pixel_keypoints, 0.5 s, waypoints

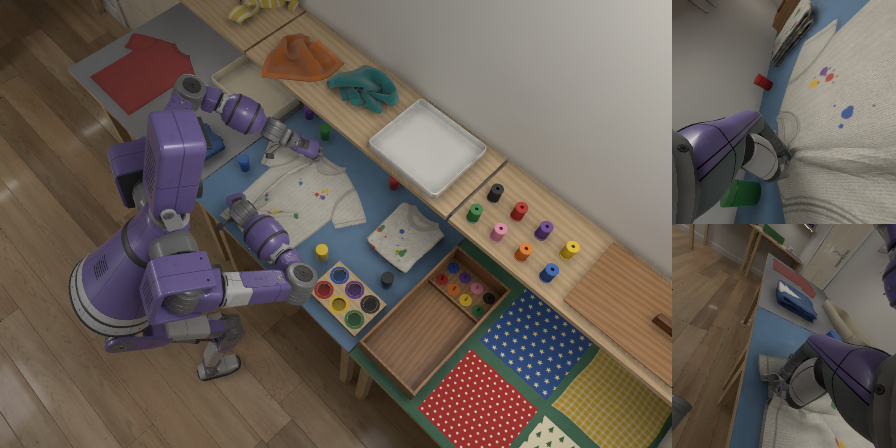R -335 -27 1841, -2 45 89, -38 -83 41, 0, tips 17 43 122, 21 58 125, 4 58 125, -12 53 122. L -86 -241 1957, 13 15 98, -95 -25 17, 0, tips 15 -50 119, 19 -57 125, 4 -52 123, -12 -52 122. Base. Camera 2353, 1 -47 -88

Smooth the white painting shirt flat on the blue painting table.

R396458489402488489401481489t501524488i498481492m501490496r500500500 L470382489473395490481398489t504483491i501517493m500505498r500500500 B499500500
